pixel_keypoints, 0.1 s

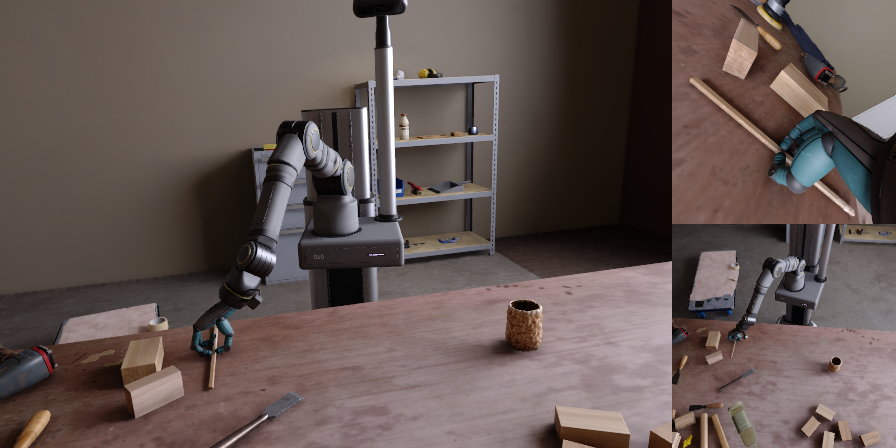R -251 270 960, 7 99 16, -98 10 -16, 1, tips 15 28 89, 16 47 91, 6 37 60. Camera 477, -6 -97 -24

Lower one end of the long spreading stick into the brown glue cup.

R371604497380688497373689498t500505499i500495499m500500497
